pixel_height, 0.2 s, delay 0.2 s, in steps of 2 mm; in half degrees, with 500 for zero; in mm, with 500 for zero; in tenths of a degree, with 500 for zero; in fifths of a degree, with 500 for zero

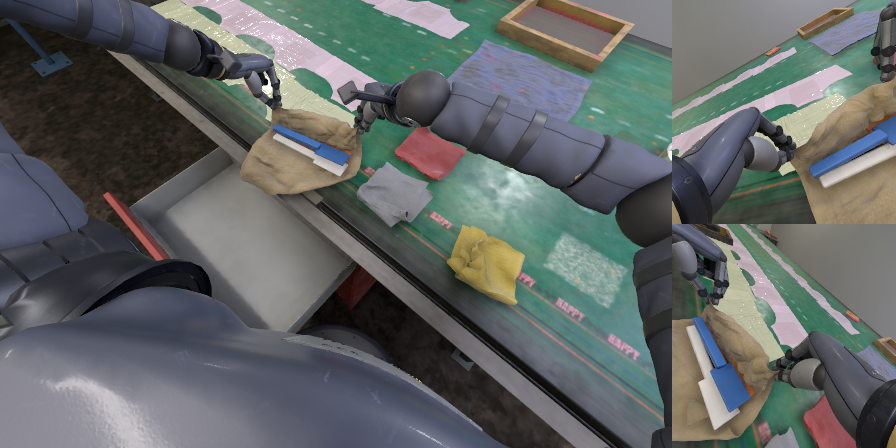R 57 424 464, -23 96 15, -5 -16 99, 0, tips 15 42 126, 26 52 126, 2 47 125, -10 43 56, -22 42 51. L -144 431 553, 26 96 1, -55 16 -82, 0, tips 15 -39 125, 25 -48 125, 8 -50 126, -10 -43 56, -22 -42 51. Base. Head 22 62. Camera 1348, 0 88 47, 100 0 0

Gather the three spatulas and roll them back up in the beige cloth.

R361126463501501501500t502526490i494485494m503491495r500500500l501500500 L273101459501499499500t502478491i495510495m497511494r500500500l501501501
